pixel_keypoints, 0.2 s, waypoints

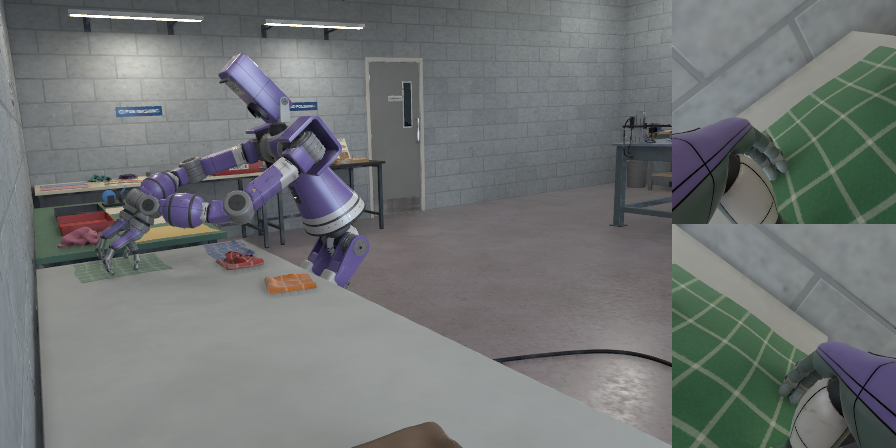R -803 119 1995, 4 98 18, -87 12 -47, 57, tips 15 11 124, 21 83 125, 4 83 125, -13 83 121. L -702 146 1817, 4 98 17, 87 -12 47, 57, tips 15 -11 124, 21 -83 125, 4 -82 125, -13 -83 122. Base. Camera 1257, -5 -98 -18

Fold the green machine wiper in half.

R276502501290548499271551502t500500500i500500500m500500500r500500500 L285514501300565500279570502t500500500i500501500m500500500r500500500 B501500500
